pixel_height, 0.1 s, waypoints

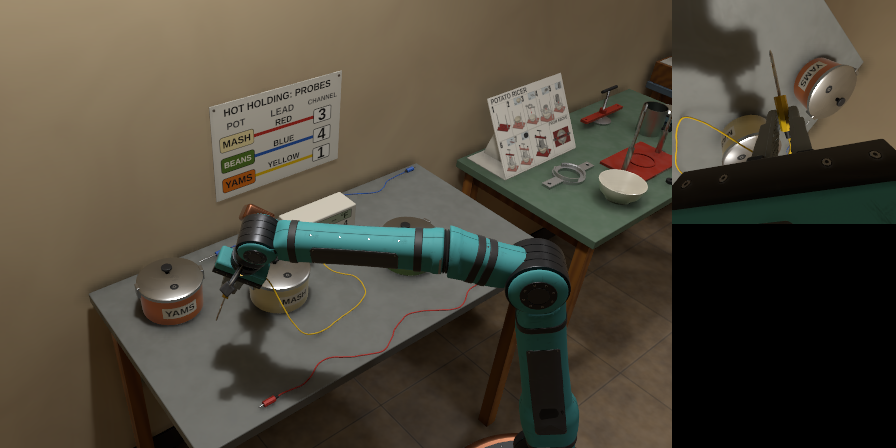R -199 1025 1135, -36 88 33, -92 -39 4, 14. Base. Camera 1234, 2 59 80, 100 -4 0

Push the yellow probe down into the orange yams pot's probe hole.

R214273222526480501486 B500500500
